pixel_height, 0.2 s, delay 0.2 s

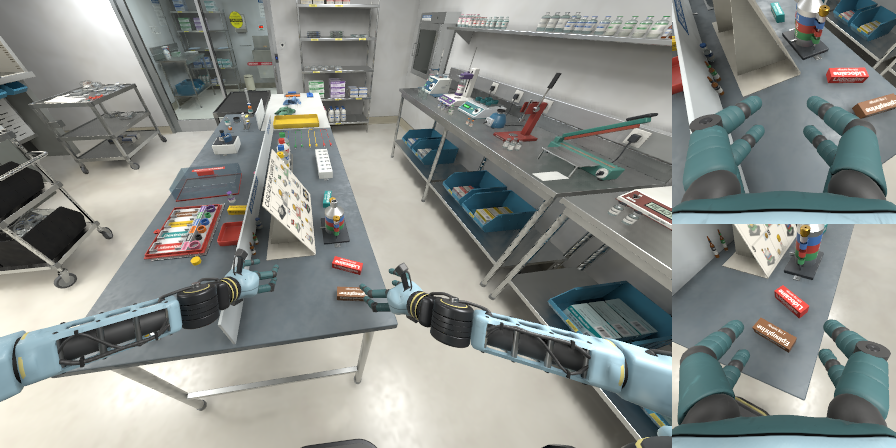R 122 538 341, -41 58 71, 86 -1 50, 83, tips 19 -50 131, 19 49 131, -19 49 131, -19 -49 131. L -205 538 388, 28 57 77, 94 0 -33, 46, tips 19 31 131, 19 -31 131, -19 -31 131, -19 31 131. Base. Camera 698, 0 67 74, 100 0 0

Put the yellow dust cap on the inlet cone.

R380284160500500500499t500500500i500500500m500500500r500500500 L264270160500500500501t500500500i500500500m500500500r500500500 B503587442
